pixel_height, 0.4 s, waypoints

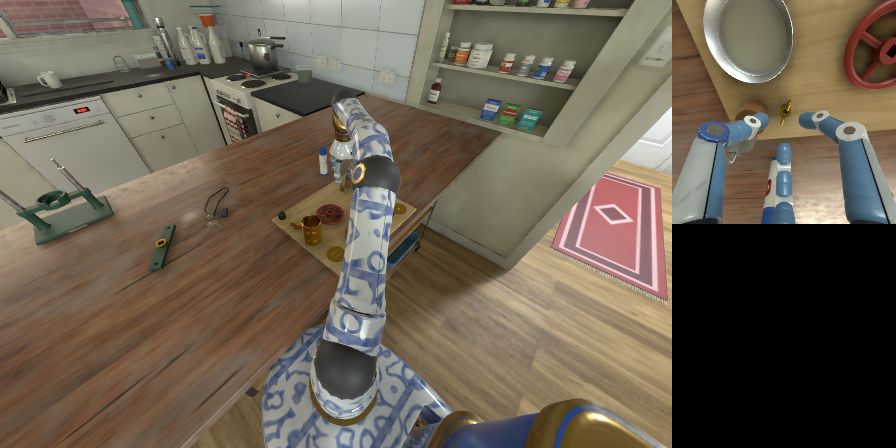R 25 478 714, 0 100 7, -99 1 -14, 40, tips 0 -28 147, 24 14 147, -24 14 146. Base. Head -46 46. Camera 556, 0 72 70, 100 0 0

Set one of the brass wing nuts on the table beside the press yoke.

R341177068500501500503t500498500i502501500m498501500 B500500500 E501500
